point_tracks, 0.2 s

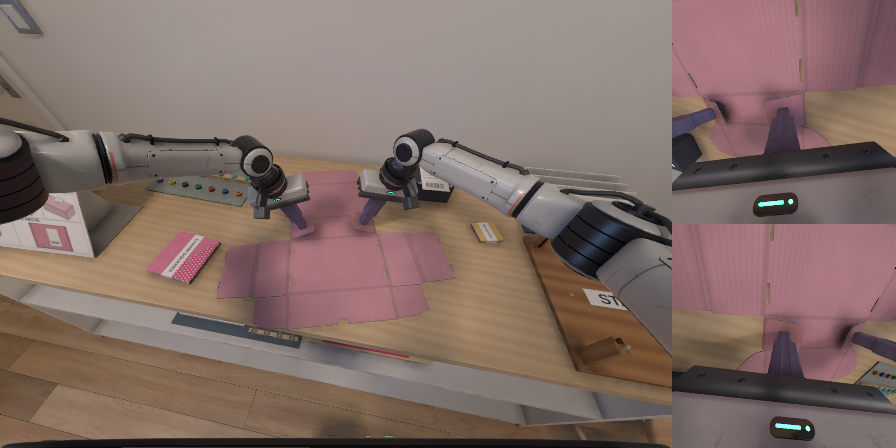R 79 -13 680, -27 51 81, -96 -11 -26, 0. L -94 -1 670, 24 48 85, -96 24 14, 0. Base. Head 0 49. Camera 538, 0 -66 -75
0: (382.1, 191.6, 0.583)
1: (366.8, 218.7, 0.683)
2: (360.1, 217.9, 0.678)
10: (282.1, 197.9, 0.568)
11: (297.1, 223.4, 0.671)
12: (304.0, 221.7, 0.668)
base: (0.000, 0.000, 0.000)
head: (0.001, 0.851)

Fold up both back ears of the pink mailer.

0: (379.8, 195.8, 0.593)
1: (363.4, 221.9, 0.692)
2: (356.8, 220.9, 0.686)
10: (284.4, 202.0, 0.579)
11: (300.8, 226.2, 0.681)
12: (307.5, 224.2, 0.678)
head: (-0.001, 0.850)
